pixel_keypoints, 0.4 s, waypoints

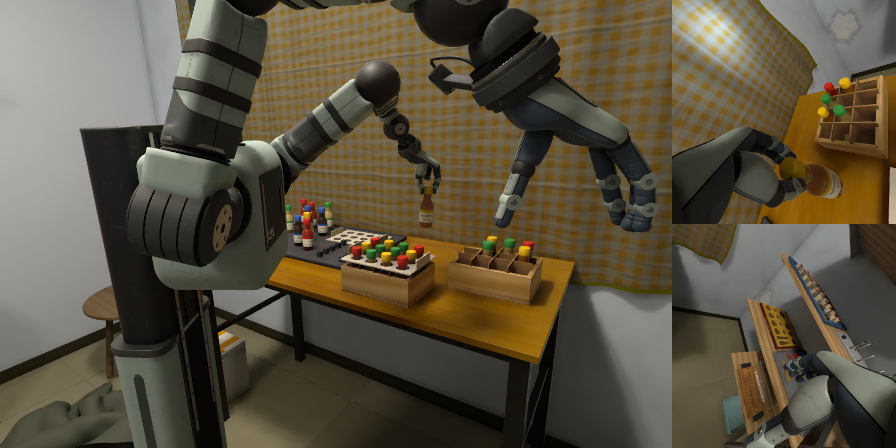R 197 -7 343, 4 96 27, 99 -1 -11, 81, tips 13 -10 103, 18 89 104, 3 90 105, -11 90 102. L 259 -97 1111, 3 97 26, -93 12 -35, 20, tips 13 -22 104, 21 -55 106, 5 -54 105, -9 -36 47. Base. Camera 472, -4 -96 -27

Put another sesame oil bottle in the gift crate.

R741268500664488500785486500 L637387456631454463640454453t502486496i498509498m500506498r500500500 B500500500
